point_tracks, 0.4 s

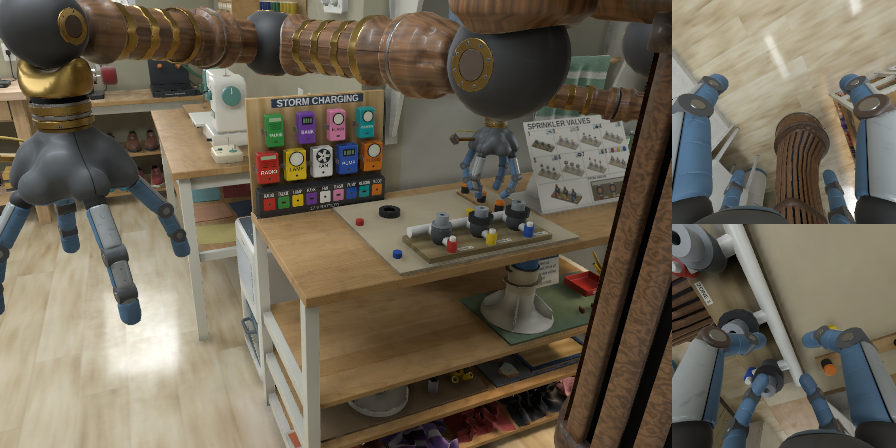R 432 -101 1459, 0 92 40, 70 -29 66, 76, tips 0 -48 179, 48 0 178, 0 48 179, -48 1 179. L -294 59 630, 0 91 40, -65 -31 69, 195, tips 0 110 179, 110 0 179, 0 -110 179, -110 0 179. Camera 639, 0 -91 -41
0: (492.0, 146.4, 1.410)
1: (478.1, 191.7, 1.427)
2: (495.1, 183.5, 1.490)
3: (0.000, -0.048, 0.179)
4: (0.048, 0.000, 0.178)
5: (0.000, 0.048, 0.179)
6: (-0.048, 0.001, 0.179)
10: (75.7, 177.8, 0.581)
11: (69.9, 241.5, 0.705)
12: (128.0, 307.7, 0.555)
13: (0.000, 0.110, 0.179)
14: (0.110, 0.000, 0.179)
15: (0.000, -0.110, 0.179)
16: (-0.110, 0.000, 0.179)

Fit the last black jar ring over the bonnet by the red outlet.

0: (455.6, 149.8, 1.450)
1: (453.5, 195.6, 1.455)
2: (450.0, 184.2, 1.543)
3: (0.000, -0.047, 0.179)
5: (0.001, 0.047, 0.179)
10: (75.7, 177.9, 0.581)
11: (70.0, 241.5, 0.705)
12: (128.2, 307.7, 0.555)
